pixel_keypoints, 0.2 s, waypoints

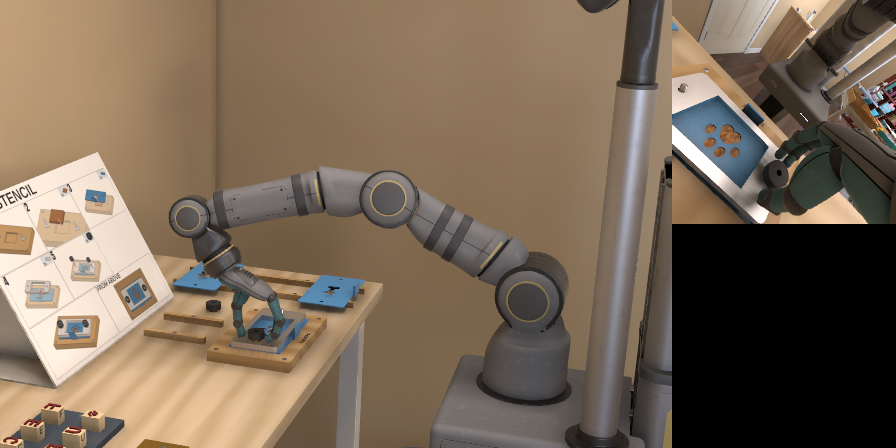R -129 175 1727, -3 96 29, 96 11 -26, 37, tips 13 15 105, 20 64 106, 6 64 105. Base. Camera 1549, 4 -96 -28

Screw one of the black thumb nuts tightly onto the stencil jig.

R421555500407657499433662501t500505500i500494500m500495500 B500500500
